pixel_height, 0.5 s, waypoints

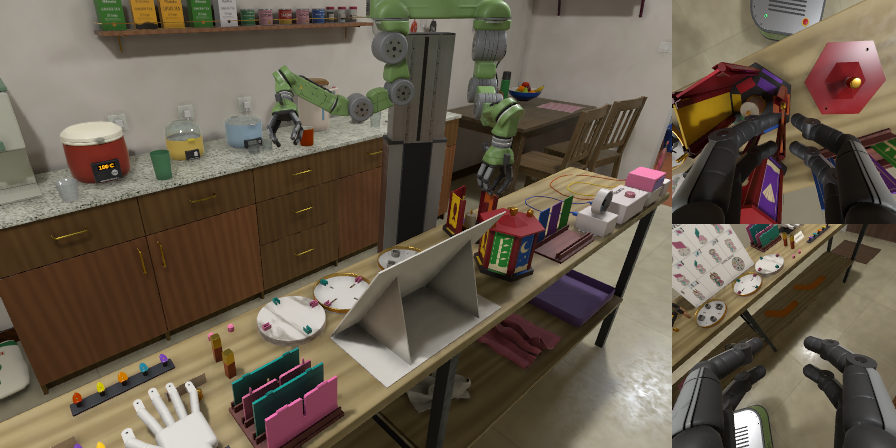R -177 424 1461, 5 71 -70, -98 15 9, 45, tips 18 -30 147, 18 30 147, -18 30 147, -18 -30 147. L 520 551 1319, -2 100 0, 97 2 26, 14, tips 18 15 147, 18 -15 147, -18 -15 146, -18 15 146. Base. Camera 709, 0 46 89, 100 0 0

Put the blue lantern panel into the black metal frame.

R284139284500500500501t500499500i500500500m500500500r500500500 L511178208500429498499t500499500i500500500m500500500r500500500 B500500500
